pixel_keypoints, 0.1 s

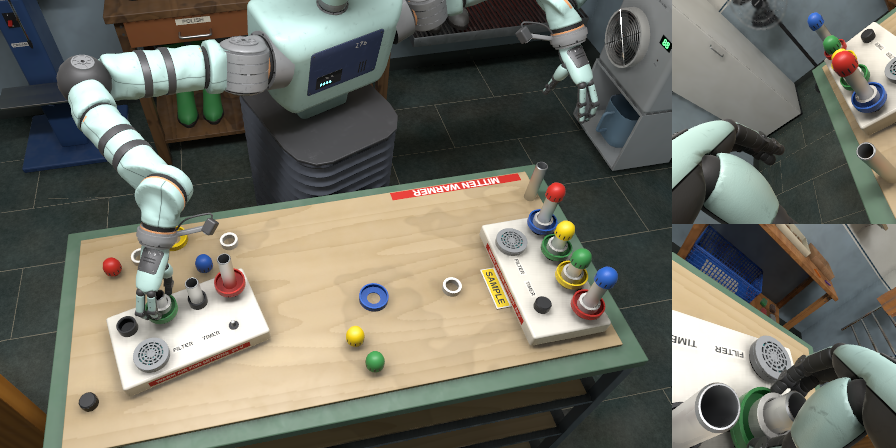R -307 136 986, -6 65 76, -30 71 -63, 37, tips 13 14 104, 21 63 105, 5 63 105. L 455 -239 1123, 0 62 79, -53 -67 52, 81, tips 13 10 103, 18 -89 104, 3 -90 105. Base. Camera 1806, 0 -62 -79

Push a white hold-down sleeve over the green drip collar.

R309545489332588492314630488t500499500i500500500m500500500 L747243500 B500500500
